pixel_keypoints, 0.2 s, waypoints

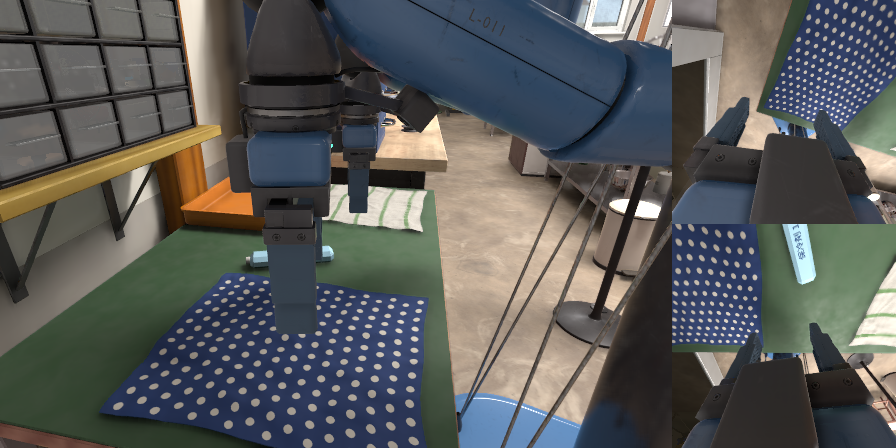R 35 -46 636, 1 91 41, 0 -41 91, 70. L -28 43 313, 1 91 41, 0 -41 91, 94. Base. Camera 1129, -1 -91 -41

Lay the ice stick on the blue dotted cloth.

R521350502521472501519445501 L459355503472528502460639503 B519532488
